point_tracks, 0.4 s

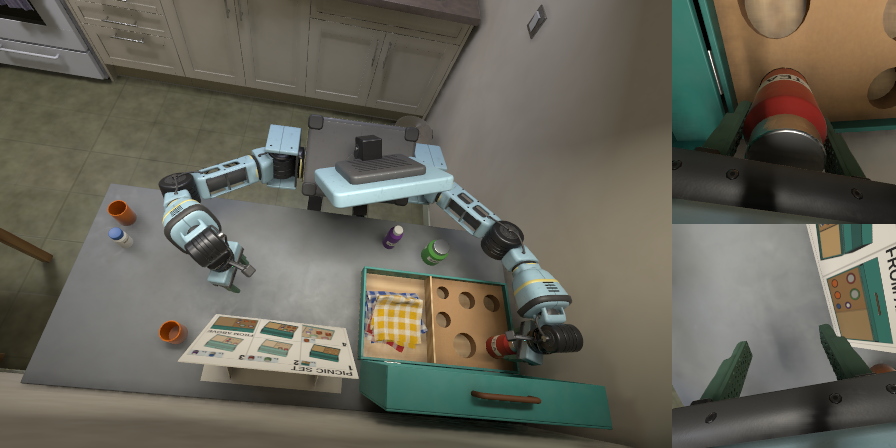R -272 147 925, 10 46 88, -18 88 -43, 72. L 540 376 1009, -12 43 90, 37 -82 44, 67. Base. Camera 1111, 13 -43 -90
0: (221.6, 259.8, 0.819)
1: (244.0, 259.8, 0.945)
2: (233.9, 290.7, 0.905)
10: (535.8, 340.7, 0.901)
11: (511.4, 331.0, 1.028)
12: (507.7, 358.7, 0.990)
base: (0.000, 0.000, 0.000)

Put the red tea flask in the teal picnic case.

0: (221.5, 259.8, 0.819)
1: (243.9, 259.7, 0.945)
2: (233.8, 290.6, 0.905)
10: (534.8, 340.7, 0.904)
11: (510.5, 331.9, 1.029)
12: (507.0, 357.7, 0.994)
